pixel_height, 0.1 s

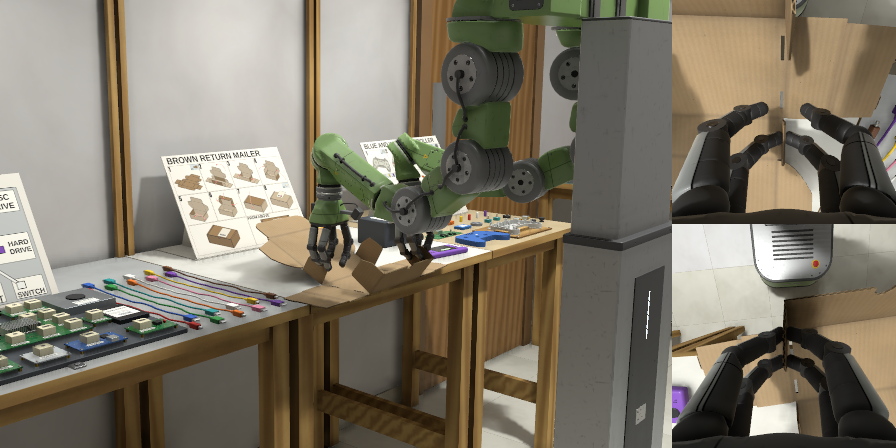R 200 445 2001, 12 98 -17, -70 -4 -72, 0, tips 18 -4 146, 18 8 146, -18 8 145, -18 -4 145. L -14 439 1889, 0 100 1, -61 0 -79, 35, tips 18 25 146, 18 -25 147, -18 -6 143, -18 7 144. Base. Camera 500, 0 18 98, 100 0 0

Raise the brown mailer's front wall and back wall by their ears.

R416253055500500499501t500530479i500457466m500461470r500538470 L334265054499500499499t500500500i500500500m500516492r500484492 B500500500
